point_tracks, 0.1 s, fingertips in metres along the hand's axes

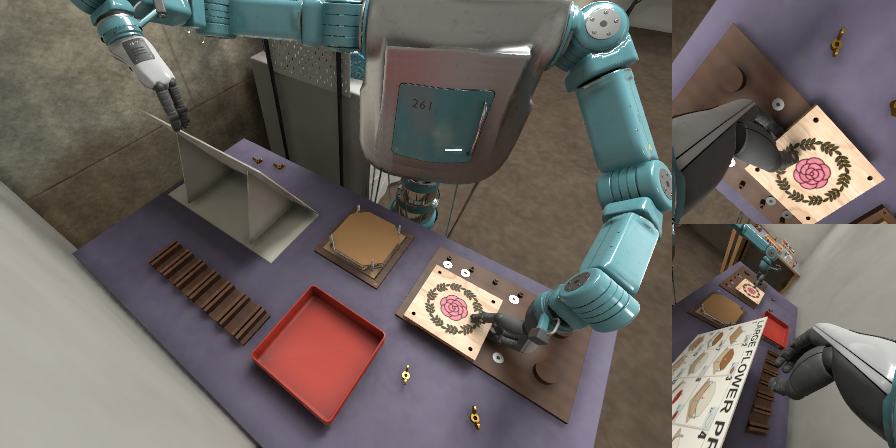R -301 -200 610, 3 64 77, 62 59 -51, 19, tips 15 30 124, 21 64 126, 4 64 125. L 287 198 640, -64 0 77, -48 -78 -40, 7, tips 15 -33 125, 15 -66 125, 6 -44 75. Base. Camera 656, -3 -64 -77
0: (145.7, 51.2, 0.518)
1: (172.4, 113.3, 0.620)
2: (179.9, 121.9, 0.600)
3 thumb: (0.015, 0.030, 0.124)
4 index: (0.021, 0.064, 0.126)
5 middle: (0.004, 0.064, 0.125)
10: (548.2, 339.5, 0.548)
11: (477.0, 318.2, 0.635)
12: (481.0, 327.0, 0.646)
13 thumb: (0.015, -0.033, 0.125)
14 index: (0.015, -0.066, 0.125)
15 middle: (0.006, -0.044, 0.075)
base: (0.000, 0.000, 0.000)

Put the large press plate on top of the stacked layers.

0: (145.7, 51.1, 0.518)
1: (172.4, 113.3, 0.620)
2: (179.9, 122.0, 0.600)
3 thumb: (0.014, 0.030, 0.124)
10: (548.3, 339.4, 0.548)
11: (477.5, 319.3, 0.636)
12: (480.5, 325.9, 0.644)
13 thumb: (0.015, -0.040, 0.123)
14 index: (0.016, -0.060, 0.124)
15 middle: (0.006, -0.044, 0.074)
